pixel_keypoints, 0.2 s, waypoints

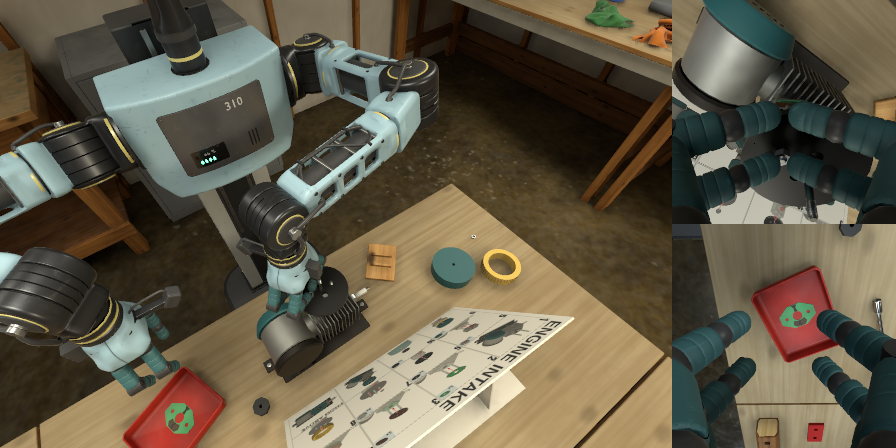R -275 200 510, 7 60 79, 54 64 -54, 41, tips 18 -29 131, 19 29 131, -19 28 131, -19 -29 131. L -61 123 598, 7 60 79, 37 -75 54, 3, tips 19 10 109, 19 -9 109, -19 -10 109, -19 10 109. Base. Camera 723, -7 -60 -79

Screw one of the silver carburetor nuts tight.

R272652500315667502326723497t500500500i500500500m500500500r500500500 L452559486463600493466622485t500502500i500498500m500497500r500501500 B500500500
